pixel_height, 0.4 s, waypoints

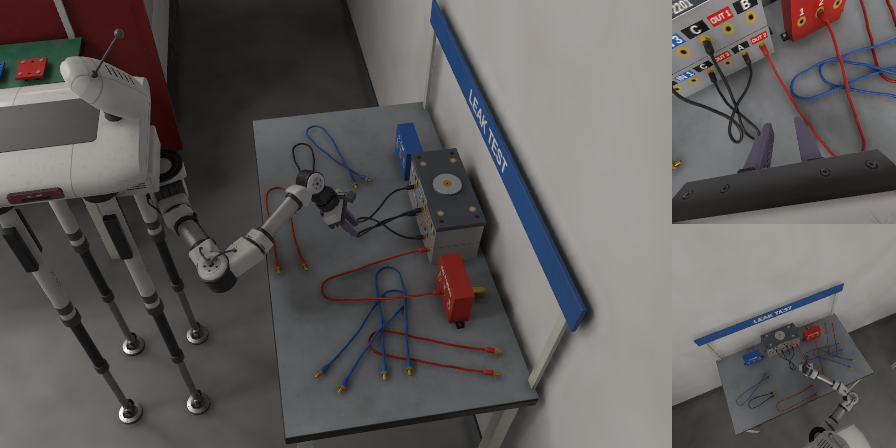R 29 1463 1219, 55 83 -7, -11 -1 -99, 29. Base. Camera 1621, -1 76 64, 100 2 0

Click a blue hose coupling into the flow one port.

R350189148499556495500 B500500500
